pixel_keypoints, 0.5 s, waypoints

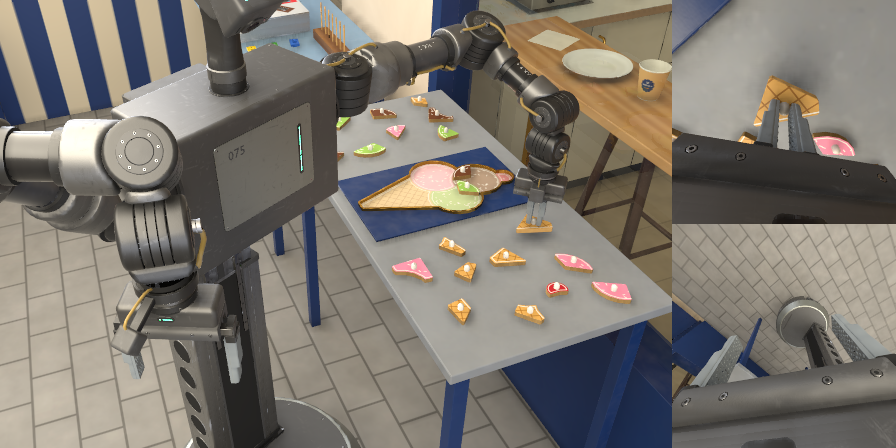R -181 174 868, 2 80 60, -100 -2 7, 110. L 473 -13 1713, 3 79 61, 91 23 -34, 13. Base. Camera 1945, -3 -79 -61

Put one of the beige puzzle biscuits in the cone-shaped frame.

R334605500 L673403510671470508663462511 B500500500
